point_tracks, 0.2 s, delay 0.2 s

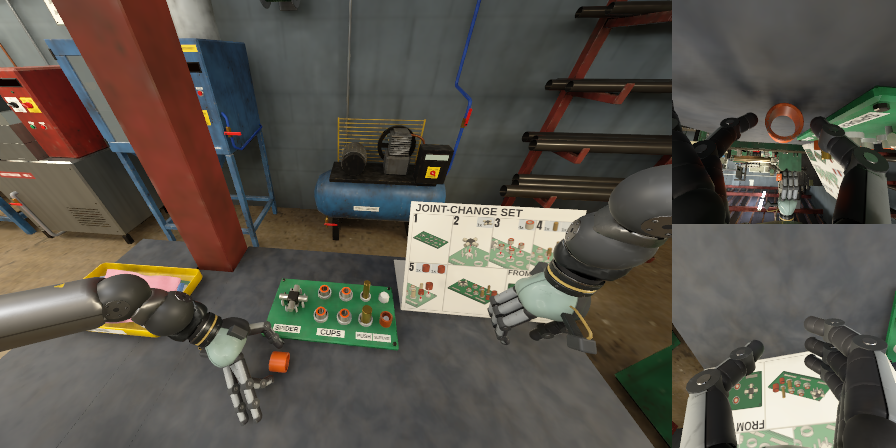R 357 206 436, 0 79 61, -97 -14 18, 42, tips 0 -30 145, 23 29 147, 0 29 146, -23 29 147. L -143 305 502, 69 61 39, 9 -61 79, 54, tips 0 37 145, 23 -103 129, 0 -35 146, -23 -102 129. Base. Head 6 37. Camera 560, 0 -79 -61
0: (555.2, 291.3, 0.363)
1: (536.7, 332.6, 0.430)
2: (500.8, 325.4, 0.442)
3: (0.000, -0.030, 0.145)
4: (0.023, 0.029, 0.147)
5: (0.000, 0.029, 0.146)
6: (-0.023, 0.029, 0.147)
10: (223.8, 337.1, 0.455)
11: (276.2, 342.0, 0.531)
12: (265.7, 378.3, 0.472)
13: (0.000, 0.037, 0.145)
14: (0.023, -0.103, 0.129)
15: (0.000, -0.035, 0.146)
16: (-0.023, -0.102, 0.129)
base: (0.000, 0.000, 0.000)
head: (0.098, 0.650)

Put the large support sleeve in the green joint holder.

0: (555.3, 291.2, 0.363)
1: (536.8, 332.6, 0.430)
2: (500.7, 325.3, 0.441)
3: (0.000, -0.031, 0.145)
10: (225.2, 336.8, 0.455)
11: (276.5, 344.9, 0.526)
12: (268.0, 374.5, 0.478)
13: (0.000, 0.029, 0.145)
14: (0.023, -0.102, 0.129)
15: (0.000, -0.027, 0.146)
